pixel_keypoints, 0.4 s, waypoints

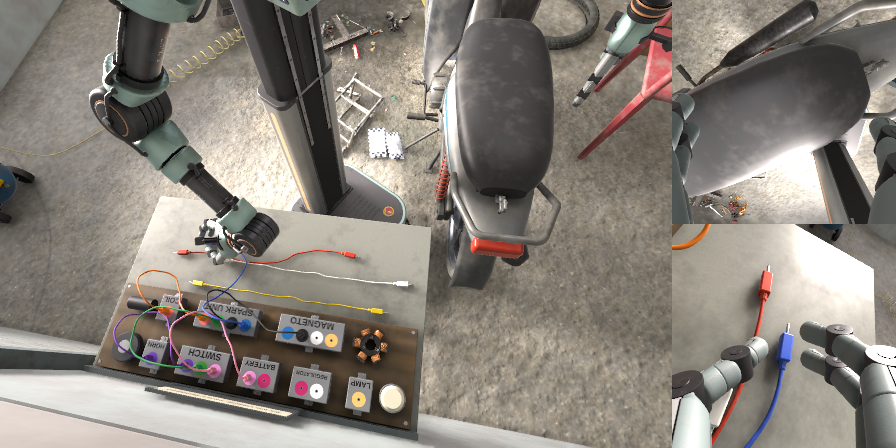R -323 46 896, -69 10 72, -13 -99 1, 24, tips 0 -21 145, 12 20 147, -12 20 146. L 558 -315 758, 9 39 91, -64 72 -24, 126, tips 0 75 145, 12 -74 147, -12 -74 147. Base. Camera 844, -10 -39 -91

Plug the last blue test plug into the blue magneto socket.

R397515526376533522373517522t500508501i500491500m500492501 L794205500 B500500500
